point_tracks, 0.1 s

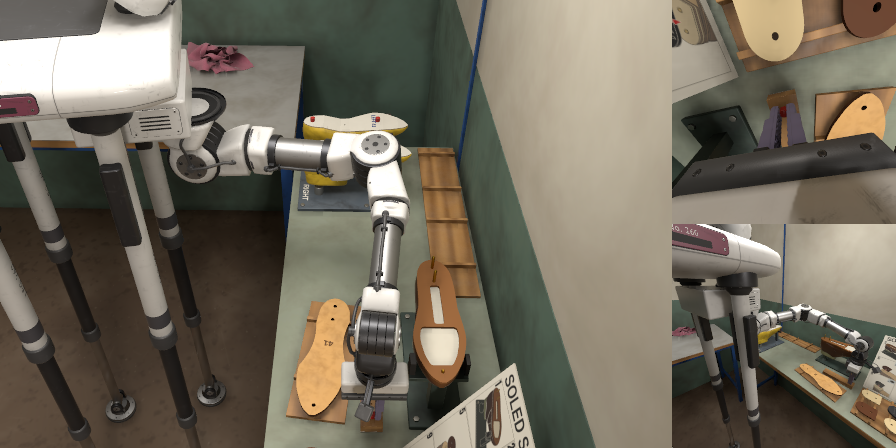R 65 338 1126, 0 74 67, -100 -1 1, 9. Base. Camera 1041, 0 -74 -67
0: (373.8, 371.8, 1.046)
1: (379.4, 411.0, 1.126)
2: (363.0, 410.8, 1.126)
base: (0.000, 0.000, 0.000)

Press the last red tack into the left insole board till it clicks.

0: (374.2, 367.9, 1.038)
1: (377.2, 407.6, 1.118)
2: (365.7, 407.5, 1.119)
